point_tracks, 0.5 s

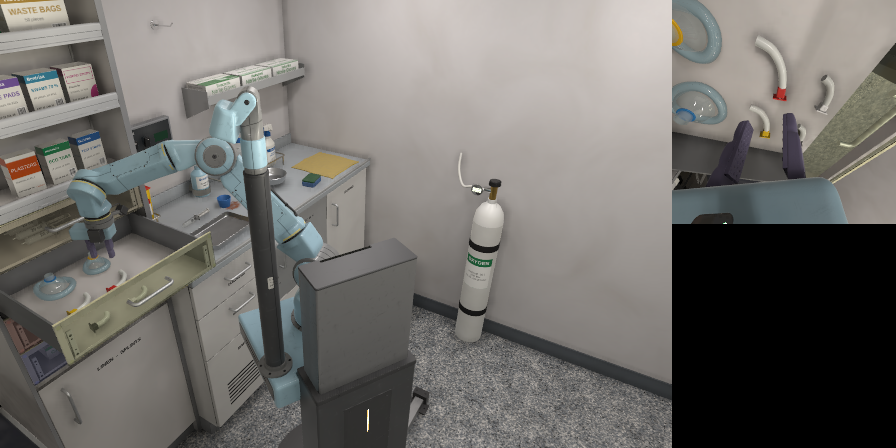R -616 79 1248, 1 87 49, 100 -2 0, 36. Base. Camera 1840, -1 -87 -50
0: (96.3, 213.2, 1.189)
1: (97.8, 252.2, 1.248)
2: (118.6, 251.8, 1.248)
base: (0.000, 0.000, 0.000)

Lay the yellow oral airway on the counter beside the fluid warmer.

0: (96.6, 212.9, 1.190)
1: (98.1, 251.9, 1.249)
2: (118.9, 251.5, 1.249)
base: (-0.042, 0.071, 0.000)
